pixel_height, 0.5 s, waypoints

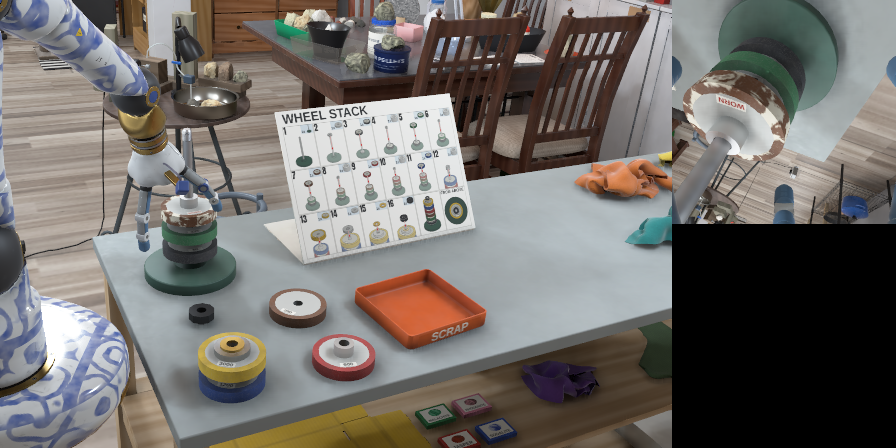R -255 580 1203, 11 94 32, -98 15 -12, 142, tips 0 -82 146, 71 41 146, -71 41 146. Base. Camera 732, 3 44 90, 100 -6 0

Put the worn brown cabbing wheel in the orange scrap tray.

R179218124500500499476t500515500i486492500m514492500 B500500500
